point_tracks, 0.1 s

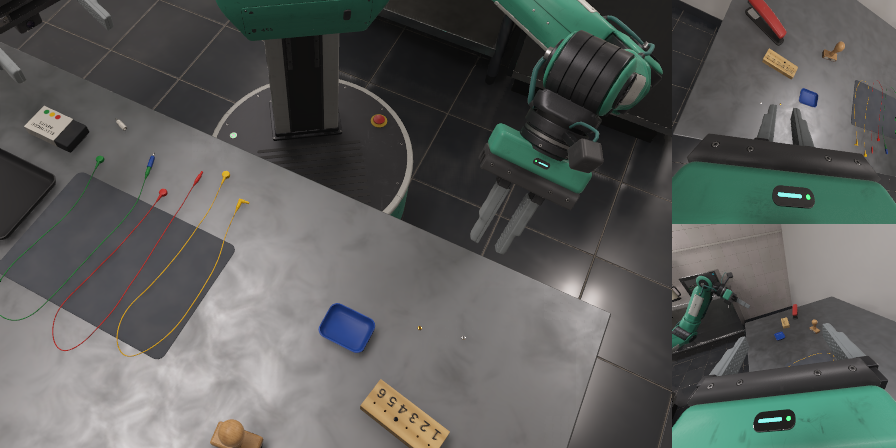R -322 -211 728, 70 68 -21, -70 62 -36, 110. L 184 15 738, -40 83 39, -90 -43 -1, 22. Camera 839, 1 -49 -87
0: (-1.7, -19.0, 0.754)
1: (105.3, 14.5, 0.752)
2: (9.4, 71.7, 0.705)
10: (543.8, 146.2, 0.692)
11: (474.4, 227.8, 0.738)
12: (506.3, 243.0, 0.738)

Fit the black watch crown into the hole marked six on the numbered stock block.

0: (-1.7, -19.0, 0.754)
1: (105.2, 14.4, 0.752)
2: (9.3, 71.6, 0.705)
10: (518.8, 186.2, 0.683)
11: (454.0, 267.3, 0.733)
12: (486.8, 280.5, 0.735)
